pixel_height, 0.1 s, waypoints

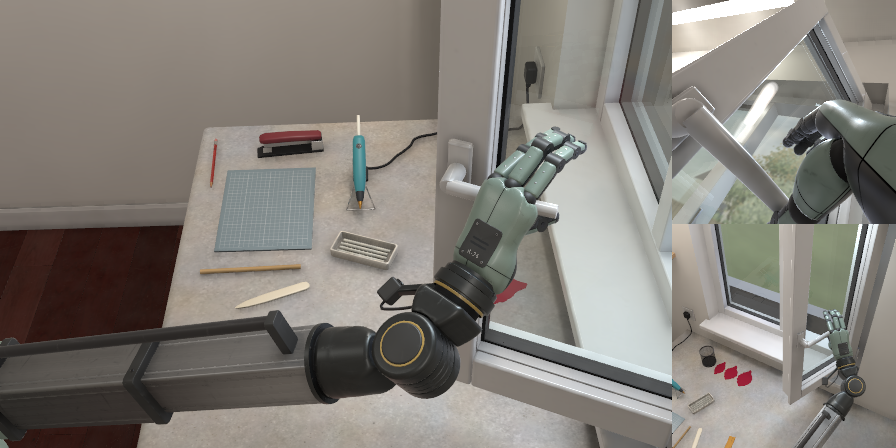R 189 603 702, 74 14 66, 7 -99 14, 78, tips 7 7 126, 21 100 126, 4 100 125, -12 101 122. Camera 1235, -4 68 73, 100 6 0

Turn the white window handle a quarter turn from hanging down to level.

R541203612499499500499t501500500i500500500m500500500r500500500
